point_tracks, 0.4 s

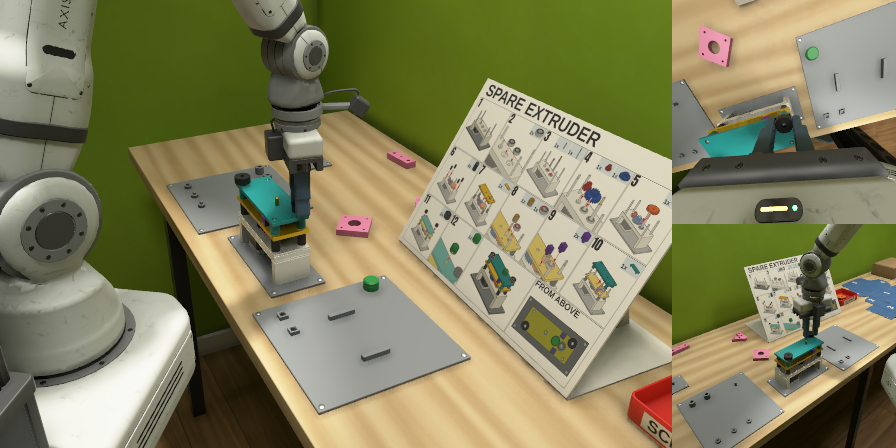R -53 -31 981, 0 87 48, 25 47 -85, 24. Base. Camera 568, 0 -88 -48
0: (296.5, 124.5, 0.923)
1: (296.2, 195.4, 1.000)
2: (302.3, 208.6, 0.963)
base: (0.000, 0.000, 0.000)

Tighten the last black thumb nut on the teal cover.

0: (296.6, 124.6, 0.923)
1: (295.3, 193.4, 1.006)
2: (303.4, 211.1, 0.956)
